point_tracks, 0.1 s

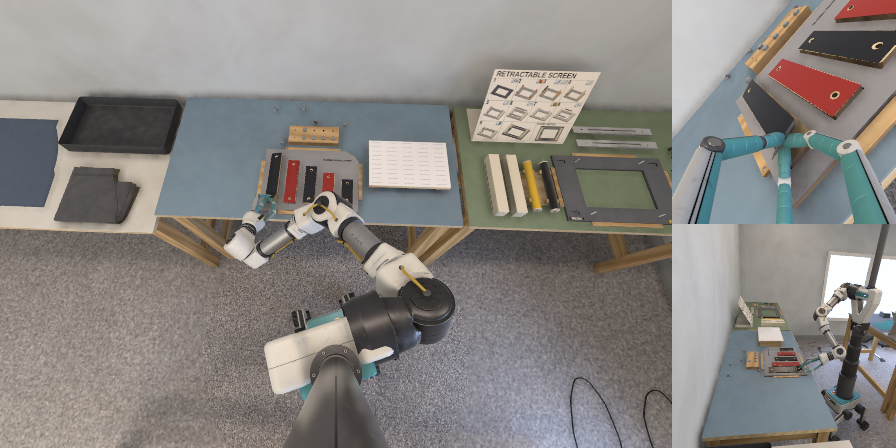R -280 -110 1213, 17 -63 76, 18 78 60, 0, tips 0 -4 199, 1 3 199, -6 4 199. Base. Camera 1134, 0 -36 -93
0: (256.8, 214.0, 1.122)
1: (266.9, 194.5, 1.207)
2: (268.5, 198.5, 1.219)
3: (0.000, -0.004, 0.199)
4: (0.001, 0.003, 0.199)
5: (-0.006, 0.004, 0.199)
base: (0.000, 0.000, 0.000)

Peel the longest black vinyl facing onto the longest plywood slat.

0: (258.3, 214.5, 1.121)
1: (266.4, 191.9, 1.198)
2: (269.6, 202.1, 1.229)
3: (0.000, 0.017, 0.190)
4: (-0.023, -0.013, 0.185)
5: (0.019, -0.011, 0.186)
